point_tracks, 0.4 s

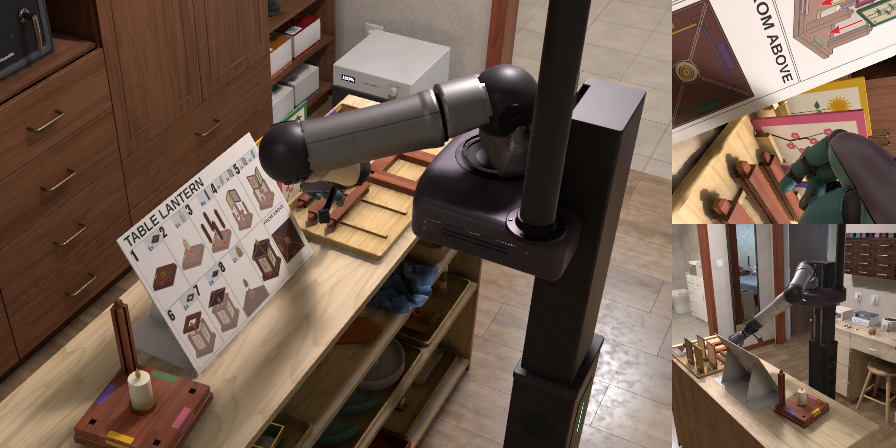R -18 -54 2076, 28 36 89, -87 -29 39, 24, tips 15 20 124, 15 74 125, 7 43 74, -10 40 66, -21 39 60. Base. Camera 2148, 0 -80 -60
0: (310.2, 175.8, 1.970)
1: (335.7, 201.1, 2.068)
2: (318.3, 195.5, 2.085)
3: (0.015, 0.020, 0.124)
4: (0.015, 0.074, 0.125)
5: (0.007, 0.043, 0.074)
6: (-0.010, 0.040, 0.066)
7: (-0.021, 0.039, 0.060)
base: (0.000, 0.000, 0.000)

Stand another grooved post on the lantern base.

0: (314.6, 188.5, 2.006)
1: (336.5, 211.9, 2.107)
2: (325.0, 208.1, 2.119)
3: (0.016, 0.033, 0.121)
4: (0.017, 0.061, 0.123)
5: (0.006, 0.043, 0.073)
6: (-0.010, 0.040, 0.065)
7: (-0.021, 0.039, 0.058)
